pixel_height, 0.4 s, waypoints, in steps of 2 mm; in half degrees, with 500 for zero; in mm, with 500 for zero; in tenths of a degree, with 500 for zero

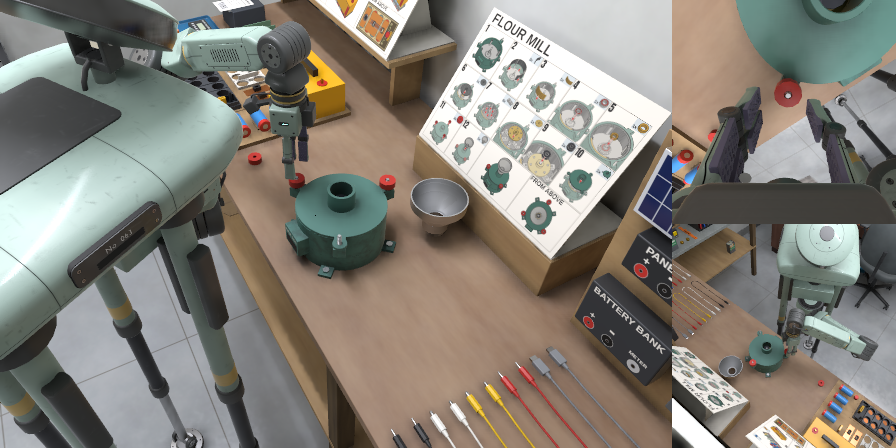R -88 697 857, 0 100 0, -19 0 -98, 48. Base. Camera 1651, 0 71 70, 100 0 0

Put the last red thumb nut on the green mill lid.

R281148475500429500500 B500500500
